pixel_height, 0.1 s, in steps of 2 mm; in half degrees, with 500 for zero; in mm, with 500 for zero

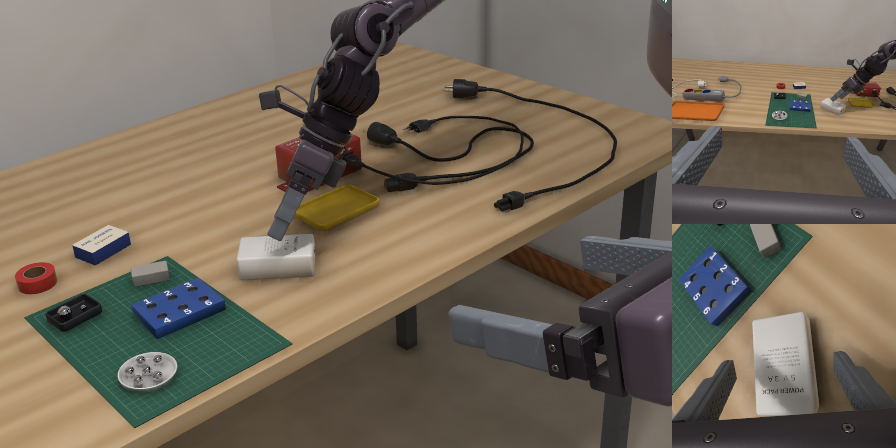R -116 609 1124, -50 84 -22, 1 26 97, 88. L 102 309 467, -63 27 73, 76 4 64, 110. Camera 1475, -3 48 88, 100 7 0

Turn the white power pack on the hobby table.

R279222433500500500496 L539287583500500500500
